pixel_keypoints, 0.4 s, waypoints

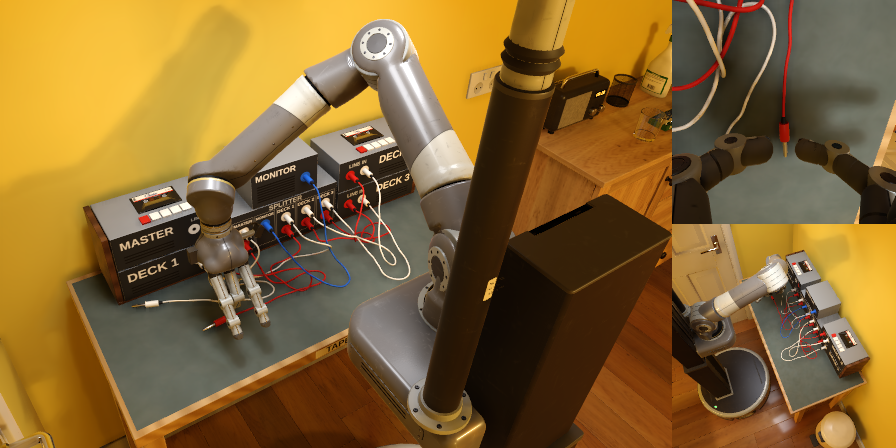R -237 155 1263, -2 81 58, 55 49 -67, 20, tips 0 -22 157, 30 125 157, 0 21 160, -30 125 157. Camera 996, 4 -78 -63

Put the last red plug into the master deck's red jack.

R382548496382604498393622496t500499500i500500501m500500500r500500500
